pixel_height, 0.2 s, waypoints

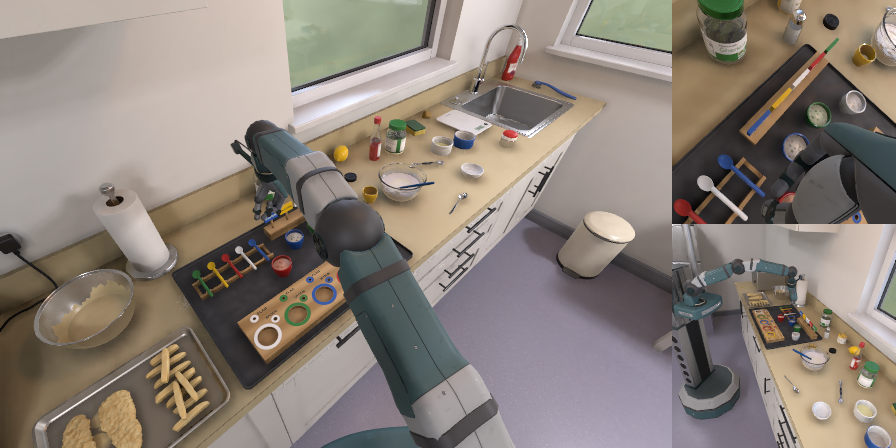R -198 584 623, -48 80 -36, 58 59 56, 0, tips 16 34 123, 16 55 124, 6 44 73. Base. Head -2 44. Camera 752, 0 70 71, 100 0 0

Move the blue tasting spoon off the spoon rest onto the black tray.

R264230113498503499501t500500500i500500500m500500500 B500500500
